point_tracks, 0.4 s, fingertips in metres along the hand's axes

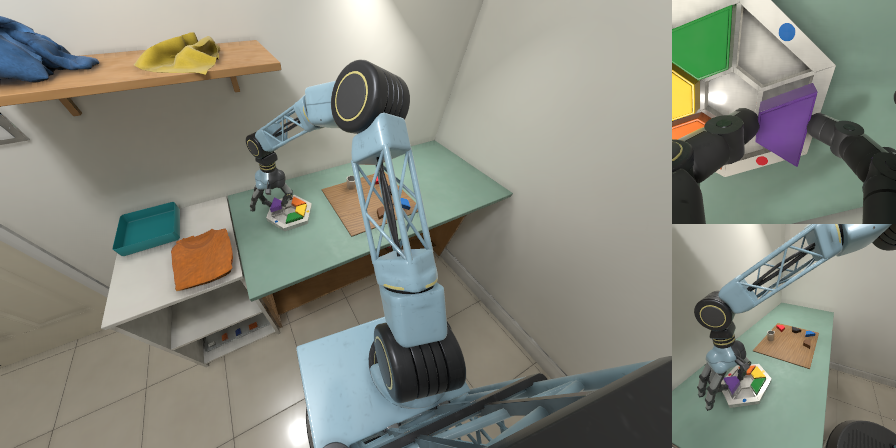R -260 -94 973, -4 66 75, -100 2 -7, 38, tips 0 -32 175, 30 95 176, 0 29 178, -30 95 176. Camera 741, 0 -66 -75
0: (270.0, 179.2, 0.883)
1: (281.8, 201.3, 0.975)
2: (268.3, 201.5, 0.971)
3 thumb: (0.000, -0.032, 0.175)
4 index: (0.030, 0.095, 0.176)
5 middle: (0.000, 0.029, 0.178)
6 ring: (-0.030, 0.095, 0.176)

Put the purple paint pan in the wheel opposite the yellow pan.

0: (270.0, 180.7, 0.885)
1: (279.8, 202.7, 0.976)
2: (269.8, 202.6, 0.974)
3 thumb: (0.000, -0.022, 0.173)
5 middle: (0.000, 0.013, 0.173)
